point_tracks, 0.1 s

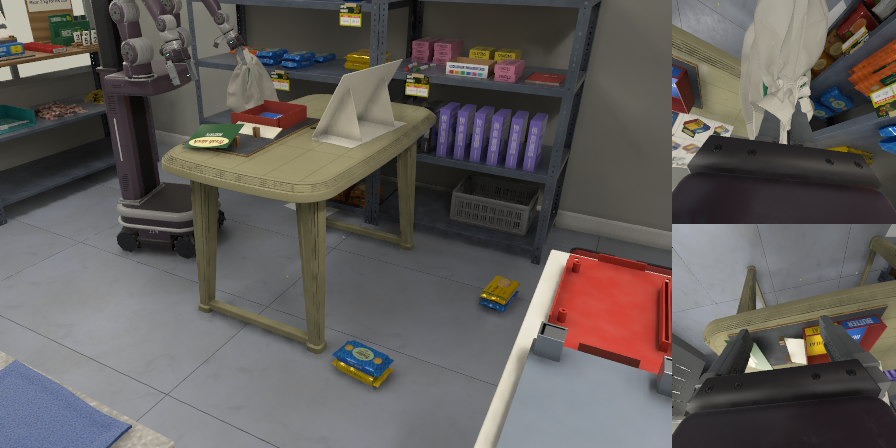R -615 -590 2220, 27 92 29, 49 -39 78, 94. L -435 -788 2628, 47 81 35, 11 -45 89, 15. Base. Camera 1370, 1 -90 -45
0: (174.2, 49.1, 2.185)
1: (174.6, 81.3, 2.175)
2: (194.2, 76.3, 2.264)
10: (231.9, 37.4, 2.586)
11: (246.1, 59.8, 2.644)
12: (244.2, 61.1, 2.612)
base: (0.000, 0.000, 0.000)

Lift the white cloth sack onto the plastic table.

0: (174.1, 49.0, 2.185)
1: (174.6, 81.2, 2.175)
2: (194.2, 76.2, 2.264)
10: (232.8, 31.8, 2.582)
11: (247.6, 54.0, 2.637)
12: (246.2, 55.0, 2.612)
